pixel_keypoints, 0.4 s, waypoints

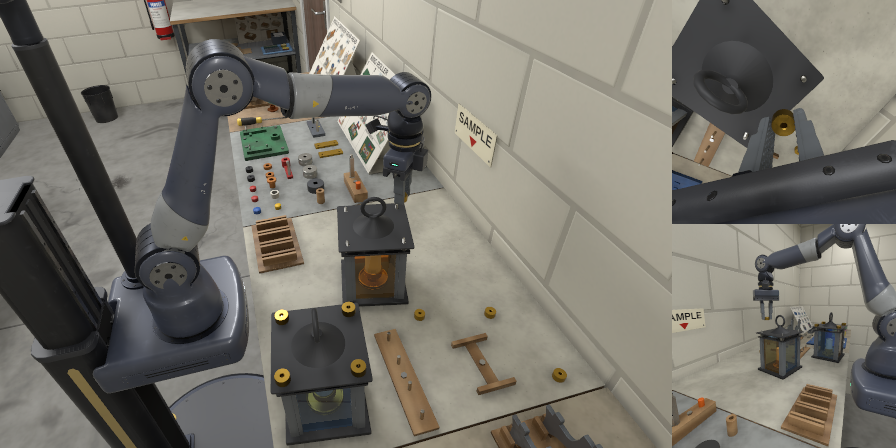R 144 -64 942, 5 78 62, 47 -57 67, 24. Base. Camera 1652, -5 -78 -63

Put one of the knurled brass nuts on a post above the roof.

R562383553561457557559449542 B500500500
